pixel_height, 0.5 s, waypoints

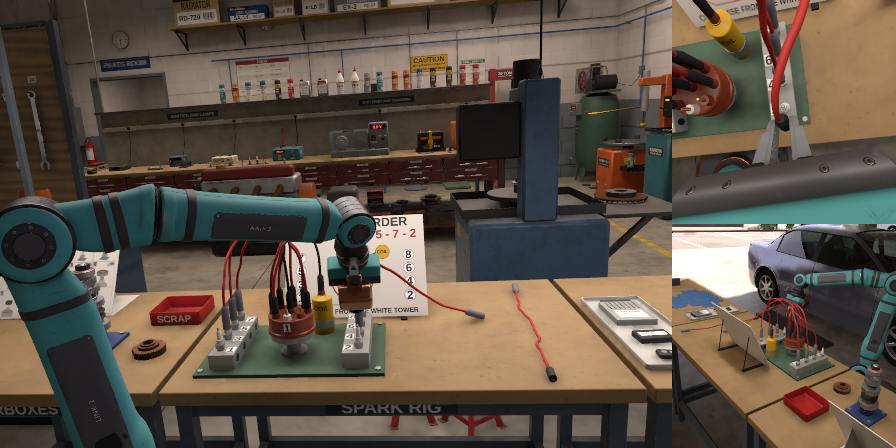R 15 430 1084, 1 92 40, 100 0 -2, 16. Base. Camera 598, -2 22 97, 100 7 0

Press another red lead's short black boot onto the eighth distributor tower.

R305290183529500499484 B500500500
